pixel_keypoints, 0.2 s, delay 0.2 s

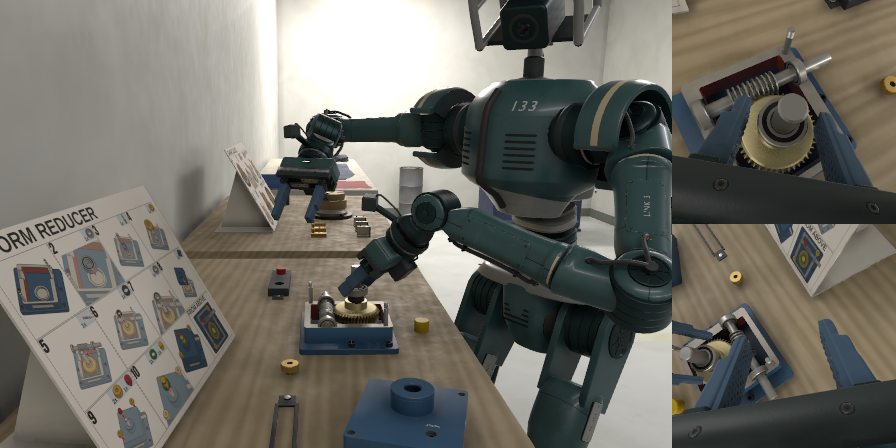R -80 -19 1069, -27 82 -51, -93 -8 37, 58. L 37 105 1004, -57 60 56, 61 -15 78, 55. Base. Camera 392, 1 -98 -20

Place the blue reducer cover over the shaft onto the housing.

R472381530503450535435449512 L580507473549560485518580461 B500500500
